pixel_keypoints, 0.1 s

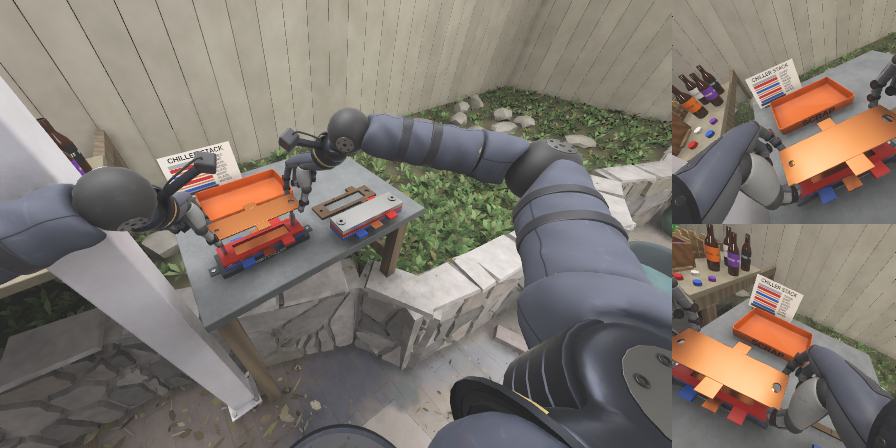R -98 -59 579, -25 81 54, -58 -57 58, 34, tips 15 13 124, 15 80 126, 6 45 62, -10 42 56, -22 42 51. L -252 15 501, 24 57 79, 58 57 -59, 34, tips 15 -13 124, 15 -80 125, 6 -45 63, -10 -43 56, -22 -42 51. Base. Camera 466, 0 -73 -69

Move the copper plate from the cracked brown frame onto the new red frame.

R465387496461468504453455489t501523496i502477496m500500500r500500500l501499500 L328451496376520505371502488t501478496i502523496m500500500r500500500l501500500 B500500500
